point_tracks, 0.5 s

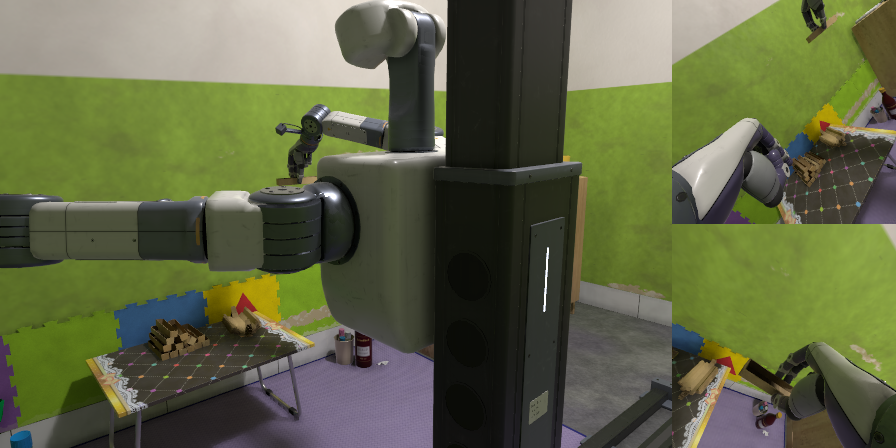R -122 -145 1487, -5 94 35, -43 -33 84, 18, tips 15 29 125, 24 62 126, 6 62 126, -10 41 61, -21 40 55. L -348 82 1134, -5 78 62, 15 62 -77, 0, tips 21 -44 80, 17 -48 124, 6 -43 75, -10 -40 66, -22 -39 60. Base. Camera 966, -3 -98 -19
0: (297.0, 138.8, 1.445)
1: (298.5, 178.4, 1.471)
2: (294.1, 175.4, 1.503)
3: (0.015, 0.029, 0.125)
4: (0.024, 0.062, 0.126)
5: (0.006, 0.062, 0.126)
6: (-0.010, 0.041, 0.061)
7: (-0.021, 0.040, 0.055)
10: (182.2, 217.7, 1.059)
11: (189.5, 259.9, 1.126)
12: (190.2, 254.2, 1.141)
13: (0.021, -0.044, 0.080)
14: (0.017, -0.048, 0.124)
15: (0.006, -0.043, 0.075)
16: (-0.010, -0.040, 0.066)
17: (-0.022, -0.039, 0.060)
base: (0.000, 0.000, 0.000)

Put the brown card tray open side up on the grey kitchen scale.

0: (297.4, 138.9, 1.446)
1: (298.1, 177.8, 1.478)
2: (295.3, 176.0, 1.497)
3: (0.015, 0.035, 0.124)
4: (0.023, 0.059, 0.125)
5: (0.006, 0.060, 0.125)
7: (-0.021, 0.041, 0.055)
10: (182.7, 217.3, 1.059)
11: (189.9, 259.5, 1.126)
12: (190.6, 253.9, 1.142)
13: (0.021, -0.044, 0.081)
14: (0.017, -0.048, 0.125)
15: (0.006, -0.044, 0.075)
16: (-0.010, -0.040, 0.067)
base: (-0.003, -0.070, 0.000)
